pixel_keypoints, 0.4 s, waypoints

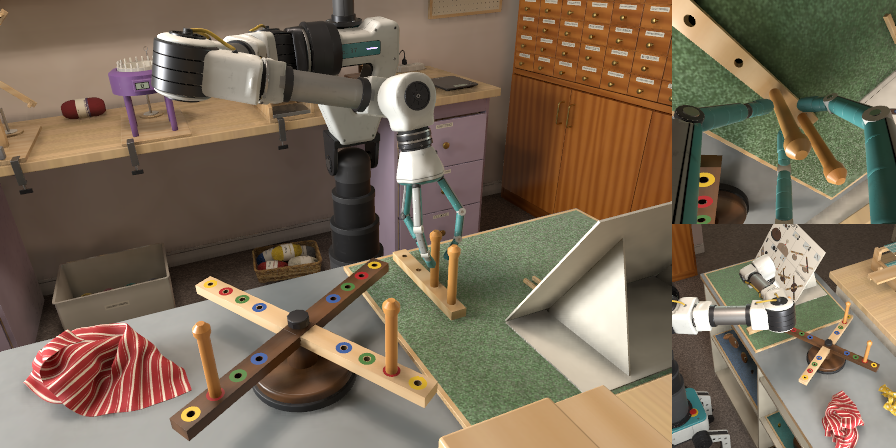R 181 60 956, 21 95 25, 56 10 -82, 30, tips 0 -19 200, 19 11 200, -19 12 200. Base. Camera 588, -6 -89 -46

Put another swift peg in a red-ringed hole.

R586456502592549489601551515t500510499i489493499m511493499 B500500500
